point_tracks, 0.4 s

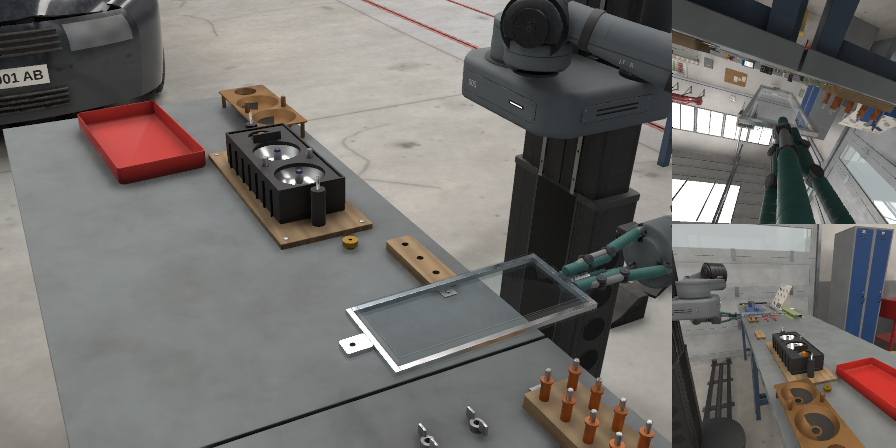R 336 79 1054, -90 22 -37, 23 97 2, 15. Base. Camera 667, 0 -88 -48
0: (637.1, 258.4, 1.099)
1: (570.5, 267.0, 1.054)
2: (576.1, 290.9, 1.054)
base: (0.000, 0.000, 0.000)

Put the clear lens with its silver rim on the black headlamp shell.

0: (626.9, 226.7, 1.073)
1: (554.4, 233.1, 1.036)
2: (556.8, 247.4, 1.036)
